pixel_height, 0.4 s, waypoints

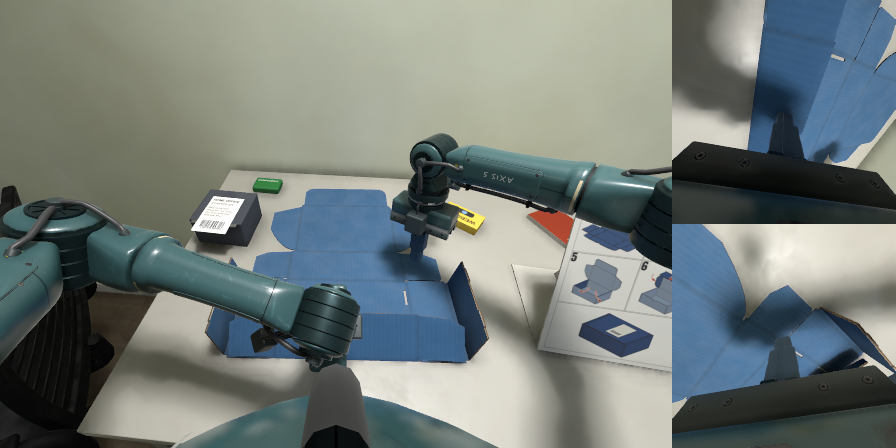R 162 474 403, 1 99 -16, 80 -11 -60, 0. L -8 487 248, 1 91 41, 2 -41 91, 0. Base. Head 0 44. Camera 534, 0 70 72, 100 0 0

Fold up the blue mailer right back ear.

R447258041515435507501 L330330044499500500500 B500500500
